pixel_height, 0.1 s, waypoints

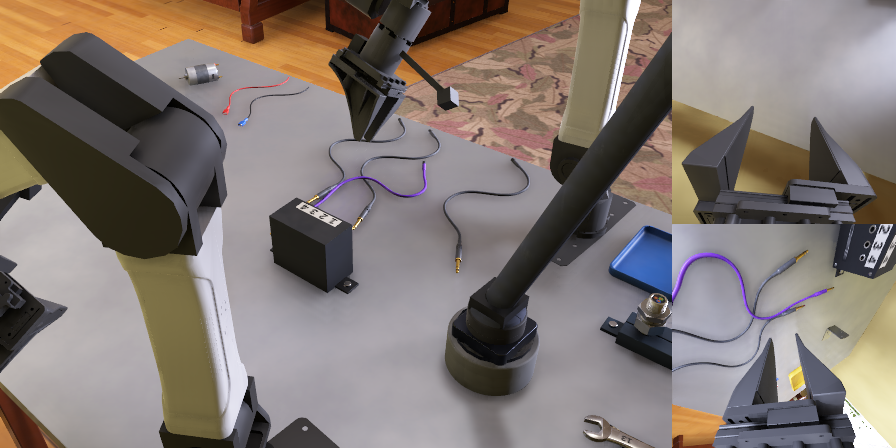R 31 513 881, -52 83 -19, -49 -48 -72, 30. L -334 484 526, 3 81 59, 78 36 -52, 75. Camera 604, -2 61 79, 100 3 0

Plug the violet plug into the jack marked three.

R359137088506483504500
